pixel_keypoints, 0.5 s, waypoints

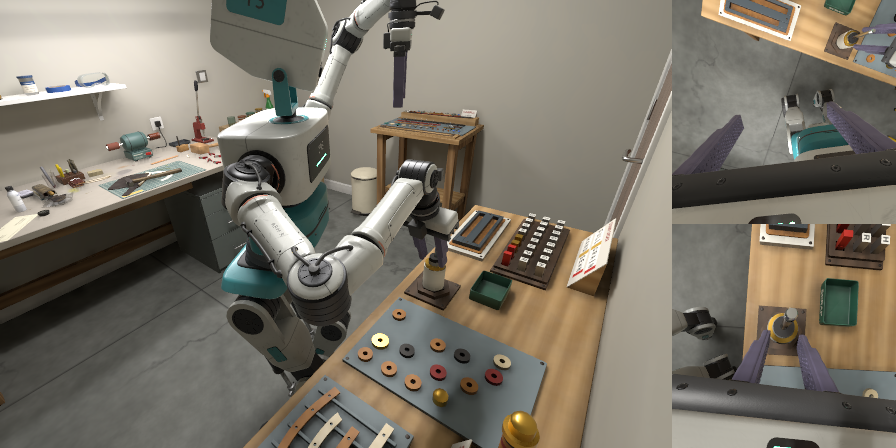R 236 81 830, 30 66 68, 73 30 -62, 42. L 174 -345 930, 5 87 49, -22 49 -85, 128. Base. Camera 604, -5 -87 -49

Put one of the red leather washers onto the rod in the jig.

R590606290590642313614671292 L564238500 B500500500
